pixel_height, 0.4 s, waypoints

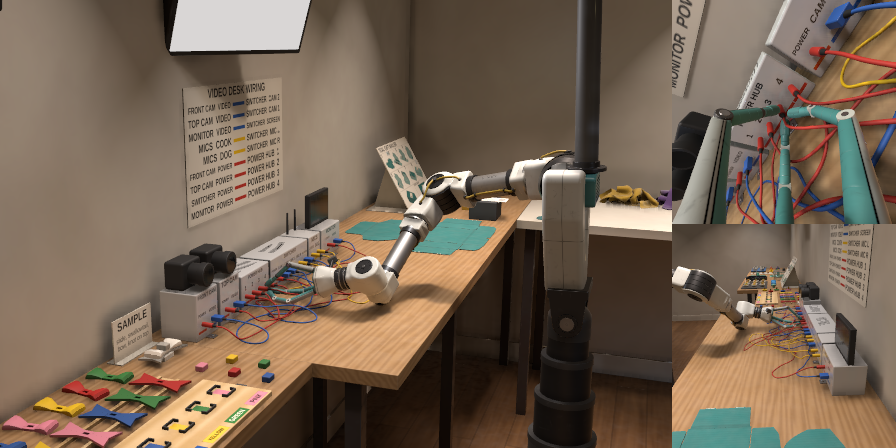R -177 677 2171, -91 24 34, 22 97 -9, 12, tips 0 -14 199, 9 8 193, -9 8 194. Base. Camera 717, 0 22 98, 100 0 0

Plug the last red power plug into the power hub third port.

R269288041500500500528t500473501i507502504m493502503 B500500500
